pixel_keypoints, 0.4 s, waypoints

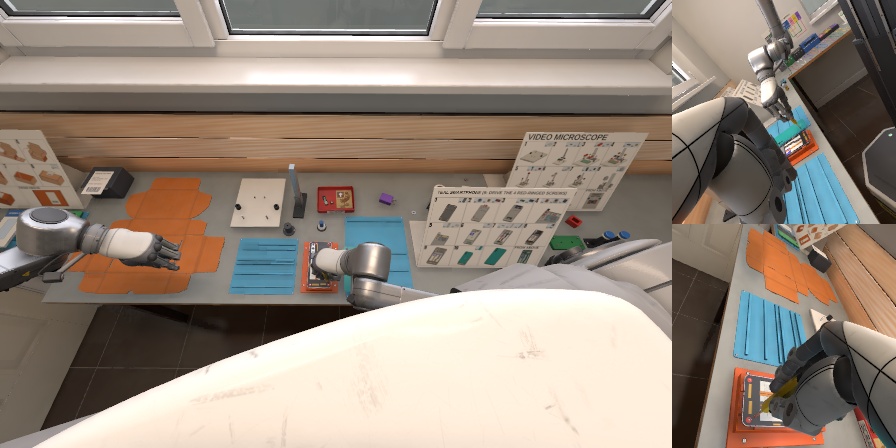R -27 155 736, -1 49 87, -90 -38 20, 4, tips 17 42 133, 26 62 135, 7 63 135, -11 36 73. L -409 107 625, 30 48 83, -95 15 26, 0, tips 23 -48 87, 19 -50 134, 6 -47 80, -11 -44 71. Base. Head -18 60. Camera 836, 0 -50 -87

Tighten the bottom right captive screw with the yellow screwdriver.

R490552502493574504488577493t504519493i498491497m499490495r500500500 L292533501t500500500i499499500m500500500r500500500 B500500500 E501500
